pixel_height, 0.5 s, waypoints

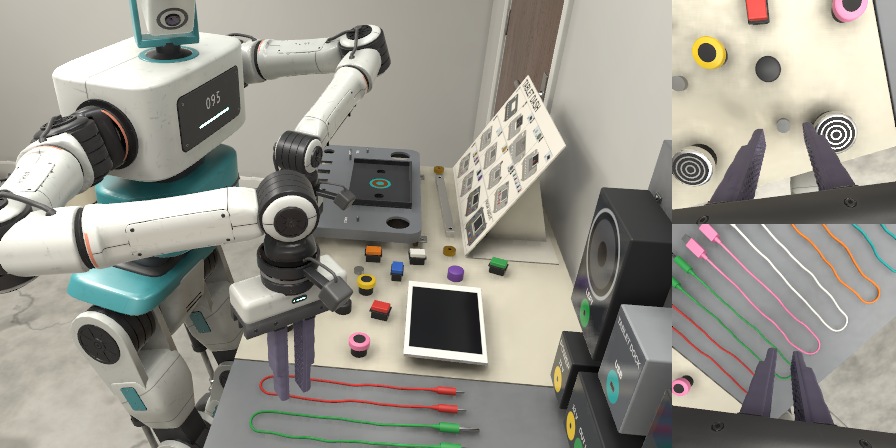R -45 577 558, 0 100 0, -86 0 -51, 18. L -53 670 894, 0 100 0, -28 0 -96, 47. Base. Camera 720, 1 52 85, 100 -2 0

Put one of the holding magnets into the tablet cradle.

L300285042500500500487 B500500500
